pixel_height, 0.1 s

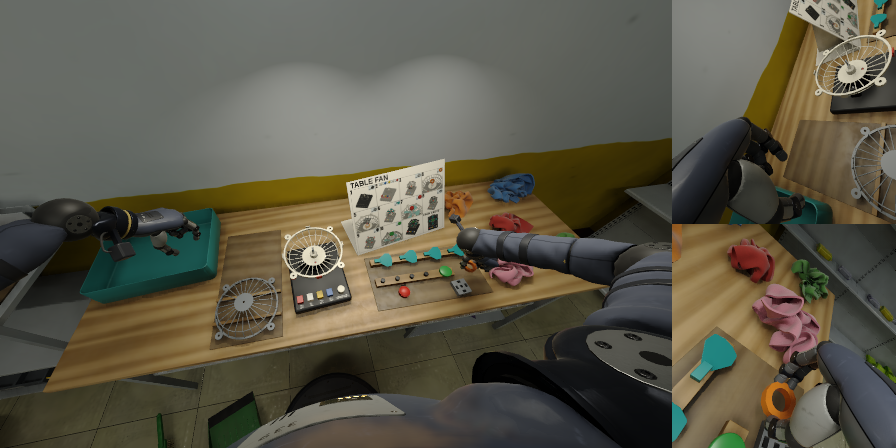R 474 702 392, 0 100 0, 98 0 18, 35, tips 15 21 124, 24 71 125, 6 72 125, -10 43 56, -22 42 51. L -392 482 331, -7 100 5, -58 0 -82, 26, tips 15 -19 124, 15 -76 125, 6 -44 74, -10 -40 66, -21 -39 60. Camera 786, 0 77 64, 100 0 0

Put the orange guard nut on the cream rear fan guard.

R455260102500471500485t503529491i498485496m500487495r500500500l501500501 L184243304500500500501t500500500i500500500m500500500r500500500l500500500
